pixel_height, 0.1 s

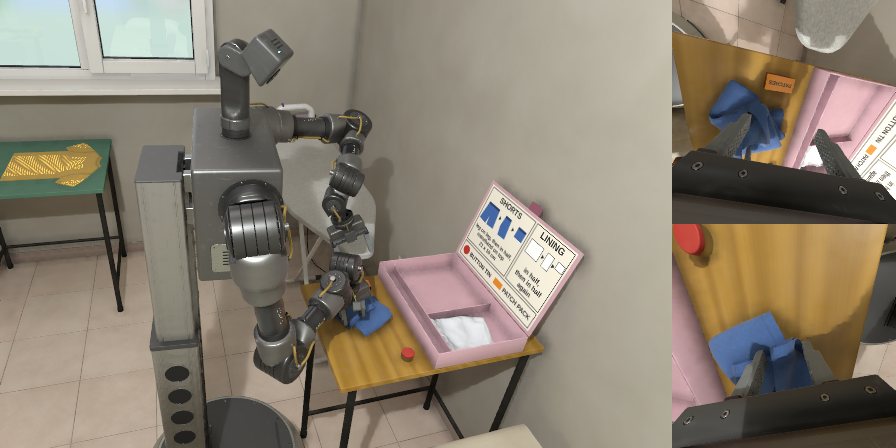R 143 999 1089, 21 97 11, -86 24 -45, 50. L 144 888 1253, 39 92 1, 88 -38 28, 88. Base. Camera 1049, 5 53 85, 100 -9 0

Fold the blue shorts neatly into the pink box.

R352317044 L355253161 B500500500
